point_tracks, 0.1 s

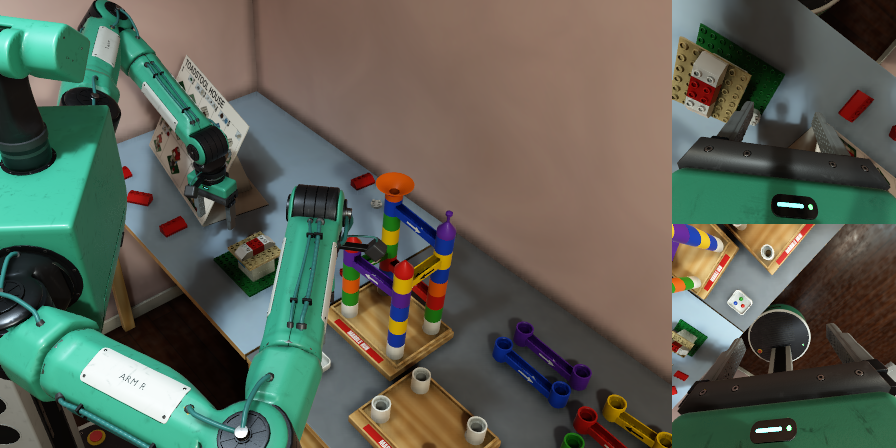R -32 138 1165, -2 76 65, 8 65 -76, 110. L -288 -15 1724, -2 76 65, -86 -34 38, 79. Base. Camera 1234, 2 -76 -65
0: (315.7, 254.2, 1.087)
1: (313.1, 279.7, 1.214)
2: (317.7, 339.0, 1.116)
10: (210.4, 176.5, 1.646)
11: (198.8, 209.7, 1.742)
12: (231.7, 223.7, 1.705)
base: (0.000, 0.000, 0.000)

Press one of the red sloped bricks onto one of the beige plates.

0: (315.9, 254.6, 1.087)
1: (313.4, 280.0, 1.214)
2: (318.0, 339.4, 1.116)
10: (197.6, 170.6, 1.682)
11: (185.4, 204.8, 1.774)
12: (220.6, 215.2, 1.746)
